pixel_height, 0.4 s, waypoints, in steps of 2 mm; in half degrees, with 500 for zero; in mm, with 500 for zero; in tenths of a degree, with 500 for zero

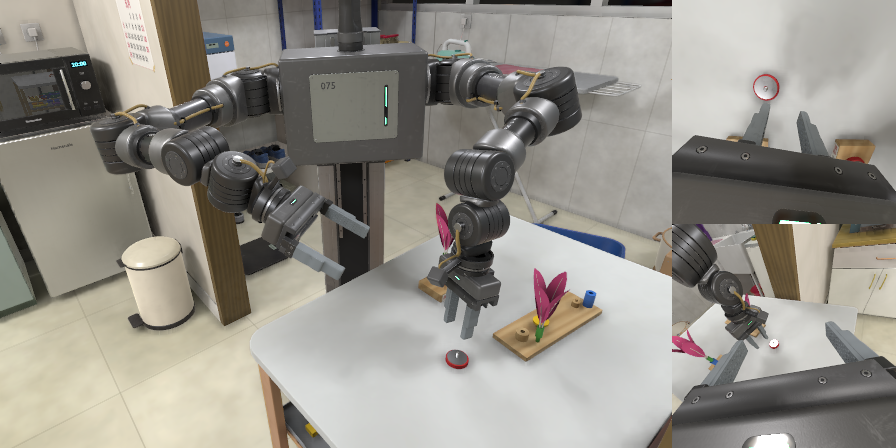R 4 359 574, 85 42 -32, -36 0 -93, 110. L 199 561 624, -8 100 -4, -41 1 91, 39. Base. Camera 1396, -2 48 88, 100 4 0

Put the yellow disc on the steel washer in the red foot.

R348247518500500500500 L480295424487439517500 B500500500
